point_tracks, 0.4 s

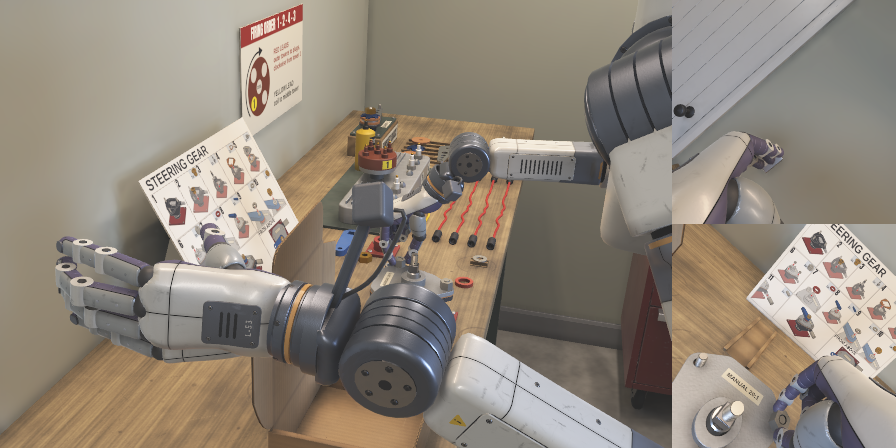R 115 61 1428, -2 92 39, -98 -10 18, 3, tips 7 34 124, 20 59 125, 6 45 63, -10 42 57, -22 41 51. L -152 16 631, -58 -36 73, 81 -13 57, 96, tips 15 12 123, 21 -106 124, 4 -106 125, -13 -107 122, -28 -104 102. Base. Camera 725, 2 -92 -39
0: (402.9, 194.7, 1.382)
1: (405.5, 257.9, 1.426)
2: (392.7, 256.5, 1.431)
3: (0.007, 0.034, 0.124)
4: (0.020, 0.059, 0.125)
5: (0.006, 0.045, 0.063)
6: (-0.010, 0.042, 0.057)
7: (-0.022, 0.041, 0.051)
10: (214.4, 310.4, 0.543)
11: (209.4, 233.6, 0.664)
12: (70.4, 254.6, 0.598)
13: (0.015, 0.012, 0.123)
14: (0.021, -0.106, 0.124)
15: (0.004, -0.106, 0.125)
16: (-0.013, -0.107, 0.122)
17: (-0.028, -0.104, 0.102)
base: (0.000, 0.000, 0.000)

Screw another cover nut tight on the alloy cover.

0: (402.4, 193.9, 1.383)
1: (405.4, 256.2, 1.431)
2: (392.8, 256.5, 1.429)
3: (0.009, 0.032, 0.124)
4: (0.017, 0.061, 0.126)
6: (-0.010, 0.041, 0.057)
7: (-0.022, 0.041, 0.052)
10: (214.8, 309.4, 0.544)
11: (209.7, 232.9, 0.665)
12: (70.9, 253.7, 0.598)
